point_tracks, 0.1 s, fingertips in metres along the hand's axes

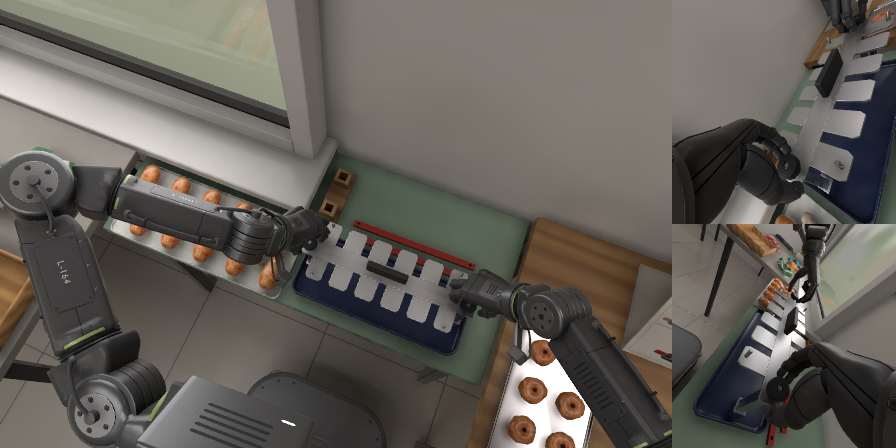R 244 147 919, 3 36 93, -80 -56 24, 36, tips 13 15 104, 20 64 105, 5 64 105, -9 34 55, -18 34 49. L -52 36 965, 1 36 93, -79 58 -21, 36, tips 13 -15 104, 20 -63 105, 6 -64 105, -8 -33 55, -18 -33 50. Base. Camera 1839, -2 -35 -93
0: (485.4, 288.0, 0.807)
1: (482.3, 312.9, 0.912)
2: (455.6, 294.4, 0.926)
3 thumb: (0.013, 0.015, 0.104)
4 index: (0.020, 0.064, 0.105)
5 middle: (0.005, 0.064, 0.105)
6 ring: (-0.009, 0.034, 0.055)
7 little: (-0.018, 0.034, 0.049)
10: (304.0, 219.0, 0.853)
11: (296.2, 250.5, 0.959)
12: (319.7, 233.4, 0.971)
13 thumb: (0.013, -0.015, 0.104)
14 index: (0.020, -0.063, 0.105)
15 middle: (0.006, -0.064, 0.105)
16 ring: (-0.008, -0.033, 0.055)
17 little: (-0.018, -0.033, 0.050)
base: (0.000, 0.000, 0.000)

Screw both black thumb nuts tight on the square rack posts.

0: (486.2, 288.0, 0.806)
1: (484.0, 304.5, 0.918)
2: (452.6, 302.0, 0.920)
3 thumb: (0.013, 0.014, 0.104)
7 little: (-0.018, 0.033, 0.050)
10: (304.6, 218.4, 0.852)
11: (303.7, 254.2, 0.955)
12: (314.1, 228.2, 0.974)
17 little: (-0.018, -0.033, 0.049)
